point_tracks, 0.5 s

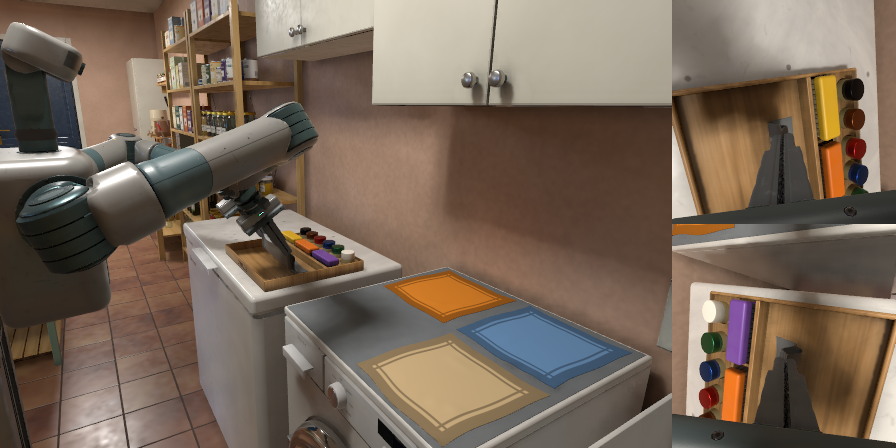R -150 78 1294, 46 74 48, -73 63 -26, 3. L -256 27 1472, 46 74 49, 73 -63 27, 3. Base. Camera 505, 0 -96 -27
0: (263.3, 219.1, 1.236)
1: (287.8, 246.7, 1.297)
2: (282.1, 251.5, 1.291)
10: (239.9, 204.2, 1.413)
11: (262.5, 228.9, 1.475)
12: (257.4, 233.1, 1.469)
base: (0.000, 0.000, 0.000)

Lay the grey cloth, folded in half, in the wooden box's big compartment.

0: (253.0, 230.8, 1.229)
1: (278.4, 257.8, 1.290)
2: (272.2, 263.1, 1.283)
10: (230.8, 214.8, 1.406)
11: (254.1, 239.1, 1.468)
12: (248.5, 243.7, 1.461)
